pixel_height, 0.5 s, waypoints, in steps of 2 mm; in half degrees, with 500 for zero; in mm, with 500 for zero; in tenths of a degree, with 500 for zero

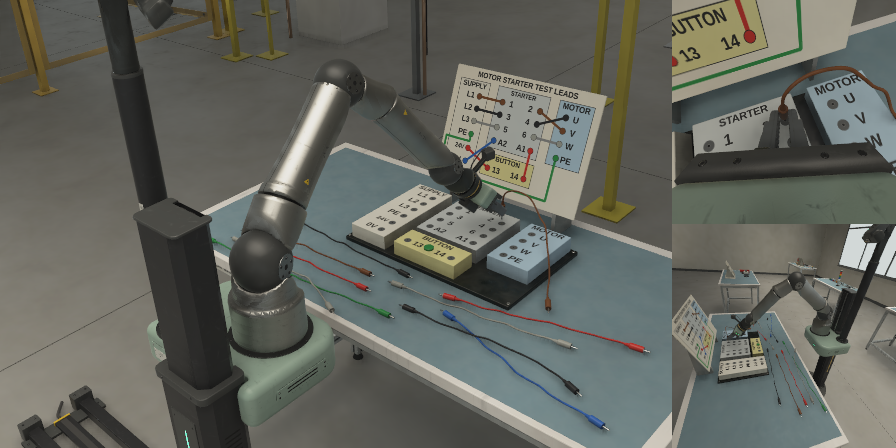R 328 953 1699, 61 70 36, 51 0 -86, 12. Base. Camera 1888, -3 49 87, 100 7 0

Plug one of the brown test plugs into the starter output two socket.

R497214460500500501488 B500500500
